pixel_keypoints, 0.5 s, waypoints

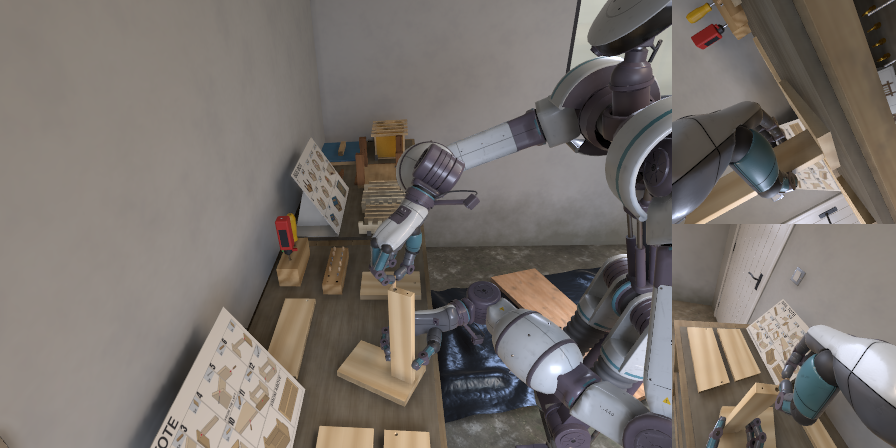R 118 120 913, -3 91 41, -84 20 -51, 0, tips 24 44 133, 27 68 136, 8 55 85. L 158 312 1020, -54 53 -65, 82 18 -54, 48, tips 21 -23 153, 30 -91 154, 6 -91 155. Base. Camera 1704, -9 -87 -49

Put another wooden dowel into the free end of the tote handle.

R560508501558583501551587501t501503499i500498499m500500500 L586646501576703504556691497t504458487i500527492m501513496 B500500500
